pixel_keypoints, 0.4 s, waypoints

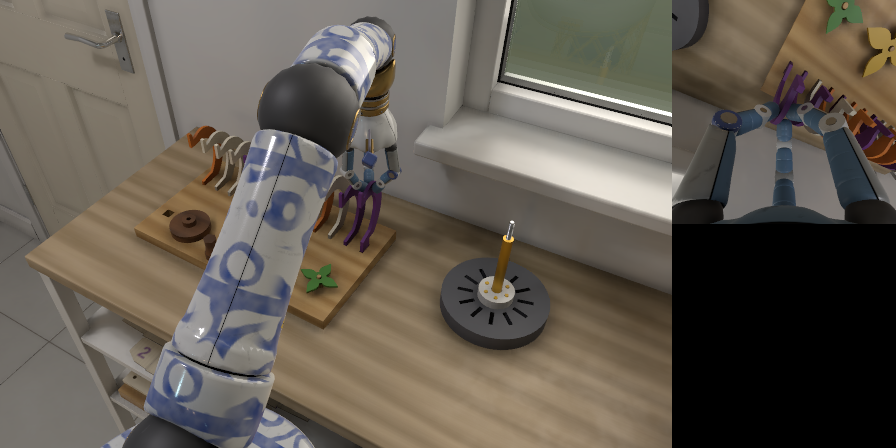R 56 -70 1040, 3 73 69, -85 -34 40, 9, tips 0 -14 147, 8 5 147, -11 7 146. Base. Camera 816, -2 -73 -68

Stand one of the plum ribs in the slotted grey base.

R566341471571440469555427476t500523486i477486481m525485483 B500500500
